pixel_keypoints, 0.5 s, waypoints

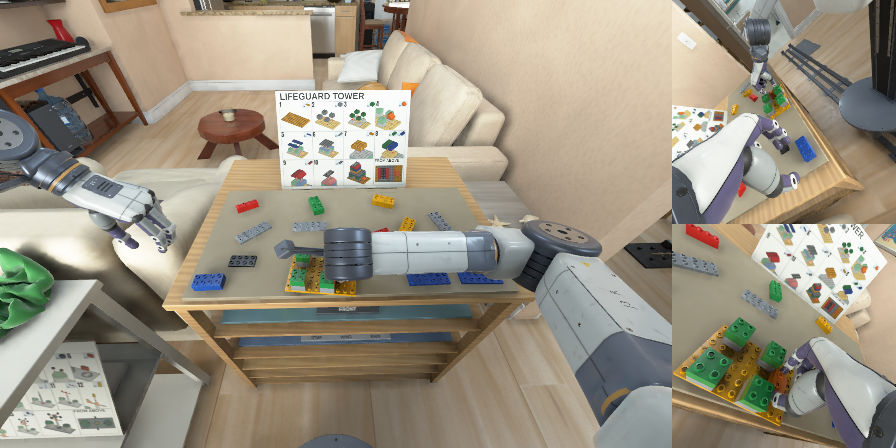R 15 103 570, 1 70 72, 11 -71 69, 16, tips 15 25 125, 15 68 125, 7 45 64, -10 42 58, -22 41 52. L -352 36 470, 0 71 70, -100 0 1, 43, tips 15 -18 124, 24 -76 126, 7 -76 125, -10 -40 66, -21 -40 59. Base. Head 0 45. Camera 521, 0 -71 -71

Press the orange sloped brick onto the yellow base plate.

R506517513505575520506563502t503521494i503481494m500500500r500500501l501499501 L270450499294527500330527498t500501500i501500500m500500500r500500499l499500499 B500500500 E497500
